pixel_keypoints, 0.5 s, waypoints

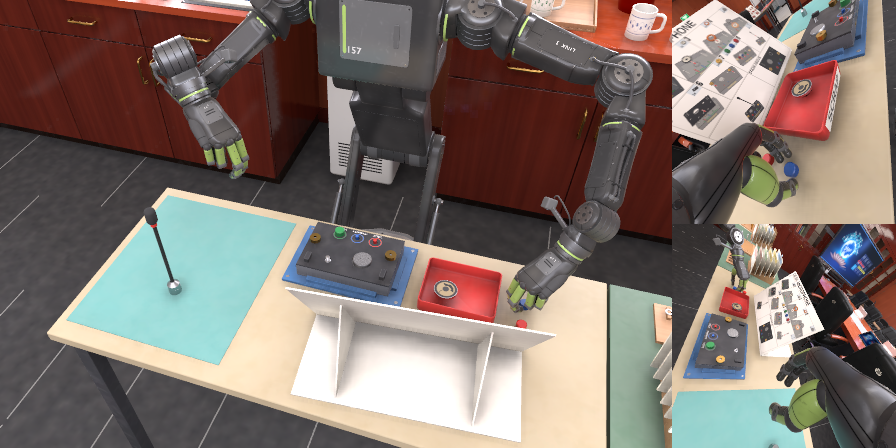R -209 -116 1143, 2 72 70, 66 51 -55, 31, tips 15 24 124, 24 70 125, 6 70 125, -10 40 66, -21 40 59. L 398 160 1216, 3 72 70, 90 -32 30, 29, tips 15 -25 125, 24 -68 125, 6 -69 125, -10 -40 66, -21 -39 60. Base. Camera 1789, -2 -72 -69

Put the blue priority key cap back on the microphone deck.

R384333500387402500401419500t500500500i500499500m500499500r500500500l499500499 L699558504691612501682618507t500491500i500509500m500509500r500500500l500500500 B500500500
